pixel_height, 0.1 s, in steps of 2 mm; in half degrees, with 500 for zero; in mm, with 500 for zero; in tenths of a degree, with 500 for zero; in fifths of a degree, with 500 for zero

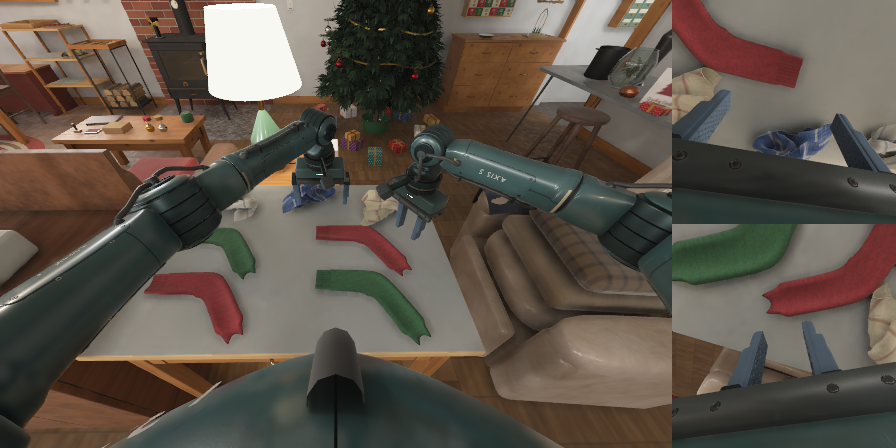R 170 419 405, 0 100 0, -57 0 82, 40. L -37 420 513, 0 99 12, -100 0 -1, 110. Base. Head 0 45. Camera 1323, 0 71 71, 100 0 0

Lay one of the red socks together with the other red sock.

R406232443 L321203442500500500500 B500500500
